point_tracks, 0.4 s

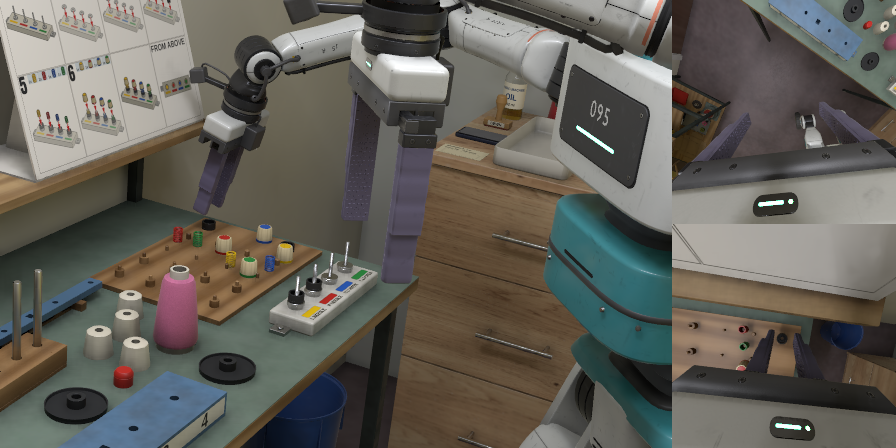R -207 -37 1834, -34 83 44, 43 -28 86, 35. L 34 10 976, -11 93 36, -23 -37 90, 128. Camera 696, 11 -93 -36
0: (230.4, 137.1, 1.781)
1: (199.5, 205.1, 1.810)
2: (217.3, 196.3, 1.858)
10: (391.5, 101.5, 0.934)
11: (353.6, 204.2, 1.043)
12: (398.0, 269.3, 0.910)

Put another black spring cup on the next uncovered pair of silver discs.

0: (229.0, 154.5, 1.788)
1: (198.4, 221.9, 1.817)
2: (216.2, 212.7, 1.864)
